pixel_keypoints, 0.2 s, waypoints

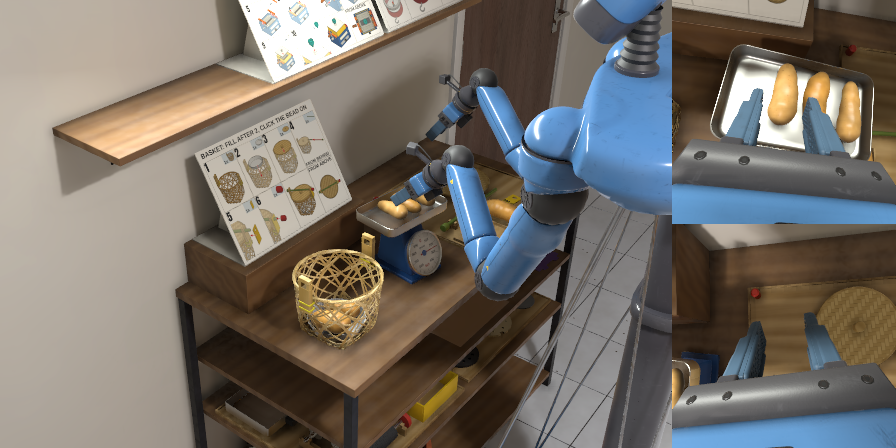R 286 -264 2468, -49 51 70, 55 -45 71, 45. L 174 -72 2213, -51 34 79, 69 -38 61, 46. Base. Camera 2140, 0 -85 -53

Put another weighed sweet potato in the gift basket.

R623323500593367500604355500 L590436507570455507554469507 B500500500
